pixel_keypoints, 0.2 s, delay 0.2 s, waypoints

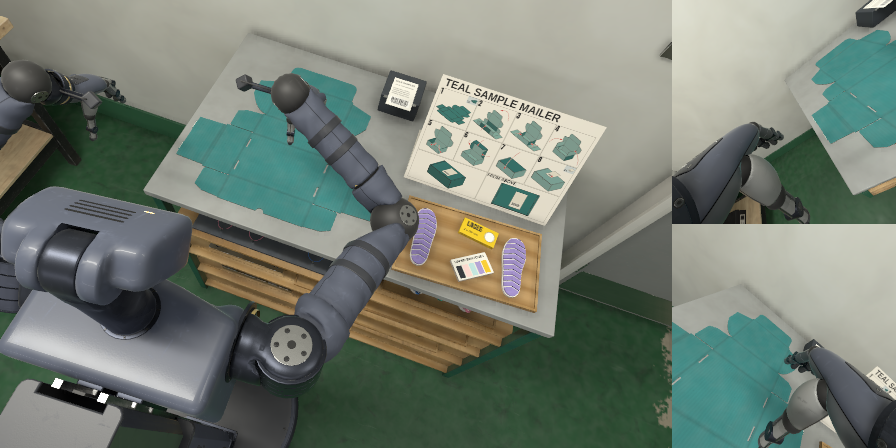R -89 -243 1026, -10 46 88, 27 -84 47, 96, tips 15 -12 123, 21 106 124, 4 106 125, -13 107 122, -28 104 102. L -520 -245 986, -10 46 88, -27 84 -47, 96, tips 15 12 123, 21 -106 124, 4 -106 125, -12 -107 122, -28 -104 102. Base. Camera 1856, 10 -46 -88

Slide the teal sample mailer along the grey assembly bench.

R462289500453373500468319500 L249279500257366500283311500 B500500471
